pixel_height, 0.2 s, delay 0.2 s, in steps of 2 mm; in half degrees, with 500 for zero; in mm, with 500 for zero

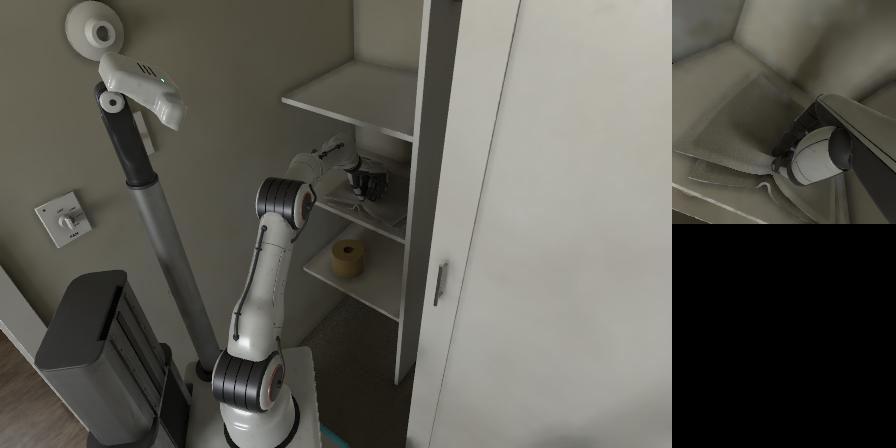R 59 900 1248, 4 100 5, 64 -6 77, 0, tips 21 55 177, 30 75 179, 5 73 178, -18 70 173, -39 73 155. Camera 1798, -3 64 77, 100 4 0

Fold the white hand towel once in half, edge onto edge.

R364194450500500500500t502521492i499488496m501494497r500500500l500500500
